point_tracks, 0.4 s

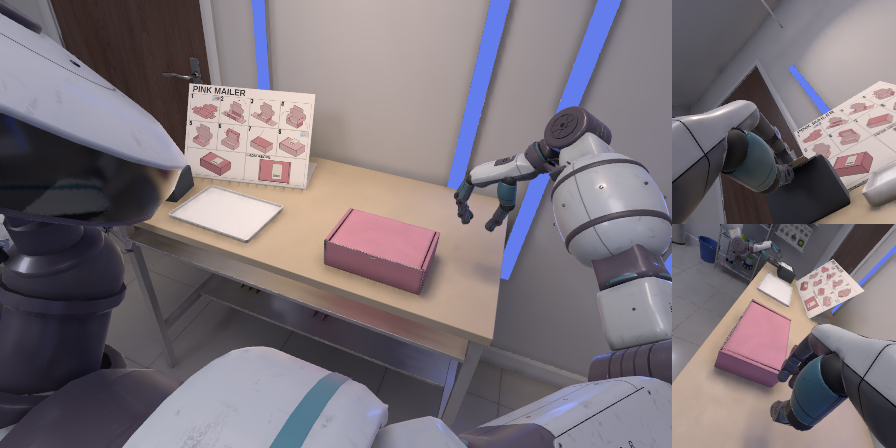R 320 -11 869, -5 82 57, -83 -35 44, 31, tips 22 32 154, 30 84 155, 6 84 155. L -540 -118 1107, 17 -30 94, -10 94 32, 0, tips 22 -50 153, 30 -67 154, 6 -68 154. Base. Camera 1445, 4 -81 -58
0: (493.1, 170.1, 0.800)
1: (489.5, 222.2, 0.857)
2: (466.9, 214.3, 0.880)
3: (0.022, 0.032, 0.154)
4: (0.030, 0.084, 0.155)
5: (0.006, 0.084, 0.155)
10: (115.9, 190.9, 0.995)
11: (145.7, 185.1, 1.110)
12: (145.3, 178.3, 1.104)
13: (0.022, -0.050, 0.153)
14: (0.030, -0.067, 0.154)
15: (0.006, -0.068, 0.154)
base: (0.000, 0.000, 0.000)

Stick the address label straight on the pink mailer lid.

0: (493.1, 170.1, 0.799)
1: (489.5, 222.2, 0.857)
2: (467.0, 214.2, 0.879)
10: (105.8, 172.3, 0.951)
11: (137.9, 170.3, 1.068)
12: (137.6, 163.0, 1.063)
13: (0.022, -0.057, 0.151)
14: (0.030, -0.060, 0.152)
15: (0.006, -0.066, 0.153)
